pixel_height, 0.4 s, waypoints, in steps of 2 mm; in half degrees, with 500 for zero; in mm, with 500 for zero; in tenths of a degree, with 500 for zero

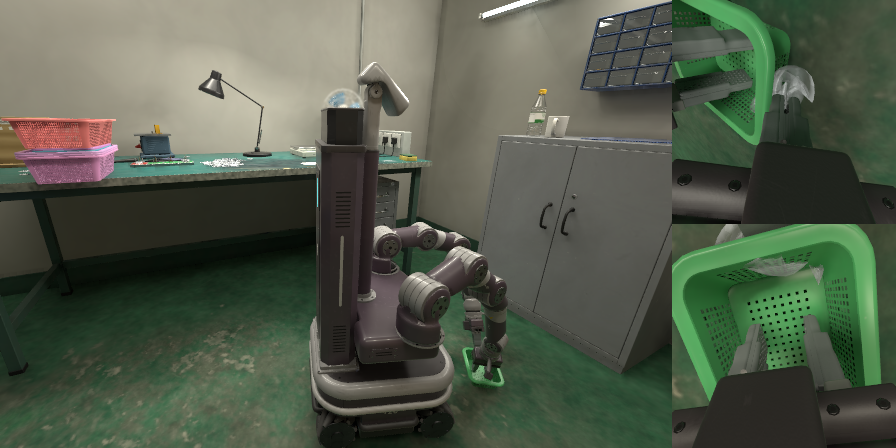R 596 936 973, 7 93 37, 98 0 -20, 36. L 618 907 1051, 5 84 -54, 19 53 83, 2. Base. Camera 963, 1 32 95, 100 -2 0

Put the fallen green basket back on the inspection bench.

R479369010500500500501 L477351017500500500498 B500500500
